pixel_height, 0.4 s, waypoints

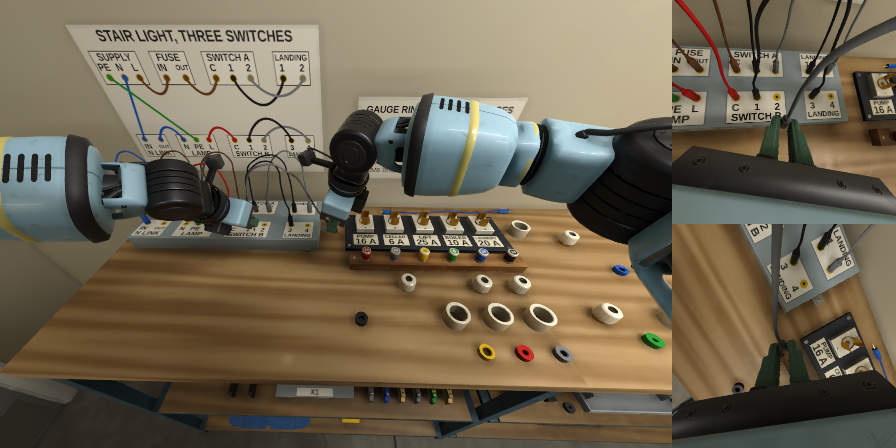R -6 336 374, -19 96 21, 29 -15 94, 13. L -201 352 403, 16 79 59, 96 0 -27, 12. Base. Head 0 42. Camera 471, 0 67 74, 100 0 0

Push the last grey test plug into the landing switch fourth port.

R327221140512537522487 L252213110507499497488 B500500500 E500500
